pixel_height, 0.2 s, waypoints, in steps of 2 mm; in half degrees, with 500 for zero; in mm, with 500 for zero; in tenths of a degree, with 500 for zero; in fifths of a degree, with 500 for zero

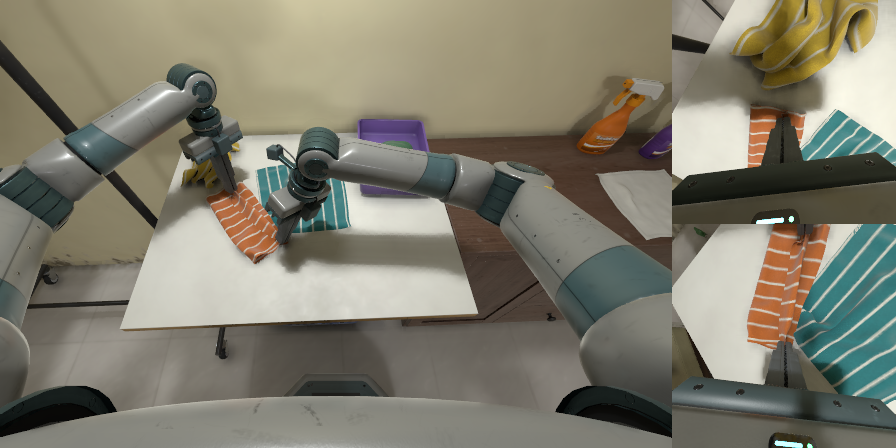R -124 593 361, -37 93 -7, 65 31 69, 2. L -274 588 510, 3 99 -13, 58 9 81, 2. Base. Head 0 56. Camera 1445, 0 83 56, 100 0 0

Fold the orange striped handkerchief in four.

R277238428500500500498 L230188426500500500498 B500500500 E501499
